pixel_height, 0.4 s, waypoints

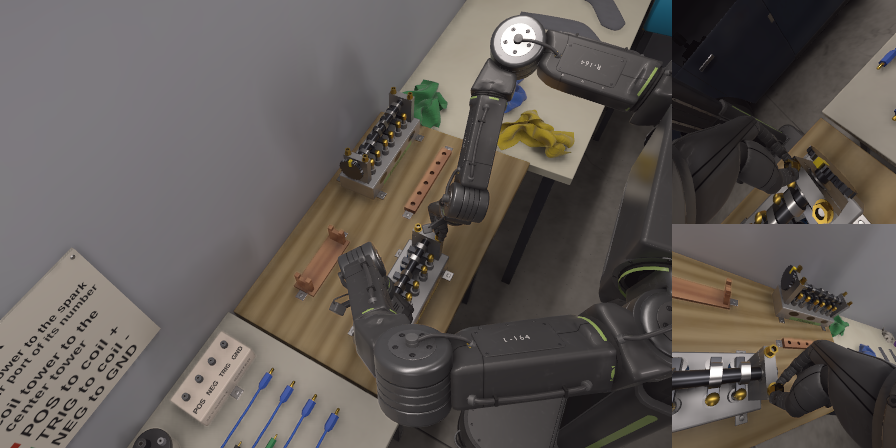R 139 952 589, 6 98 -19, -28 20 94, 2, tips 13 28 104, 14 48 105, 6 38 52, -8 36 47, -19 35 43. L 8 953 366, -16 98 12, -78 -21 60, 3, tips 13 -27 104, 13 -48 105, 6 -38 53, -8 -34 48, -18 -34 44. Base. Camera 1108, -8 83 55, 99 10 0

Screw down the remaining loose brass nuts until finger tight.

R438232158501488500502t500498500i500502500m500500500r500499500l500500500 L386328158500488500502t500502500i500499500m500501501r500501500l500499500 B500500500
